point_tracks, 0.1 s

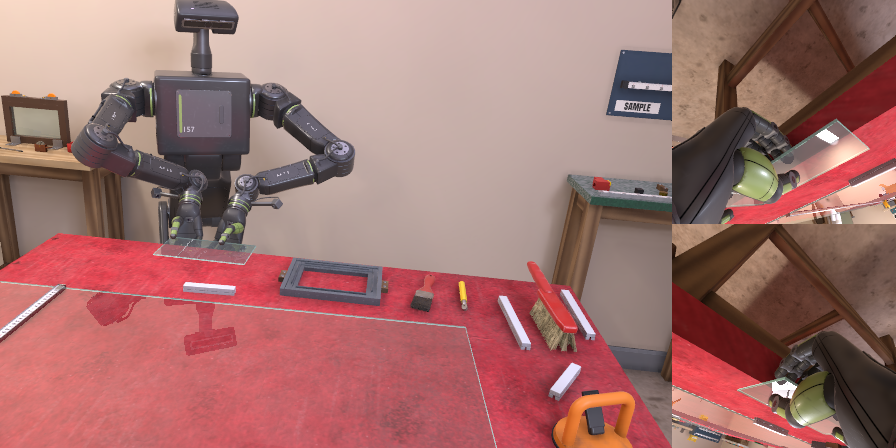R -424 46 1499, 1 33 -95, 2 95 33, 17, tips 15 31 124, 21 63 125, 4 63 125, -12 63 122, -27 66 109. L -296 62 1488, -22 33 -92, 12 -93 -36, 16, tips 15 -31 124, 21 -62 125, 4 -62 126, -12 -63 122, -28 -66 110. Base. Camera 593, 7 -94 -35
0: (184.3, 225.5, 1.613)
1: (172.5, 233.9, 1.493)
2: (174.1, 247.2, 1.505)
3: (0.015, 0.031, 0.124)
4: (0.021, 0.063, 0.125)
5: (0.004, 0.063, 0.125)
6: (-0.012, 0.063, 0.122)
7: (-0.027, 0.066, 0.109)
10: (238.8, 231.0, 1.598)
11: (221.8, 240.2, 1.482)
12: (221.1, 253.0, 1.495)
13: (0.015, -0.031, 0.124)
14: (0.021, -0.062, 0.125)
15: (0.004, -0.062, 0.126)
16: (-0.012, -0.063, 0.122)
17: (-0.028, -0.066, 0.110)
base: (0.000, 0.000, 0.000)

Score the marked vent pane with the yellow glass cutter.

0: (184.5, 225.1, 1.616)
1: (172.7, 233.4, 1.496)
2: (174.2, 246.7, 1.508)
3: (0.015, 0.030, 0.124)
10: (239.0, 230.7, 1.601)
11: (222.1, 239.8, 1.485)
12: (221.4, 252.6, 1.498)
16: (-0.012, -0.063, 0.121)
